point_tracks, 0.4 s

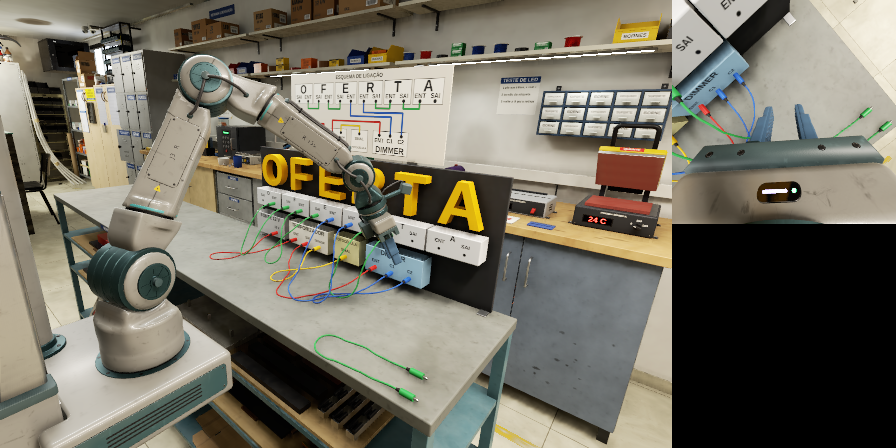R 139 77 895, 40 84 36, 21 29 -93, 30. Base. Camera 1363, 2 -96 -29
0: (374.3, 212.5, 0.852)
1: (388.8, 251.0, 0.918)
2: (396.3, 258.8, 0.871)
base: (0.000, 0.000, 0.000)

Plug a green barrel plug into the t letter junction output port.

0: (378.7, 235.2, 0.786)
1: (400.9, 279.7, 0.829)
2: (398.6, 289.8, 0.782)
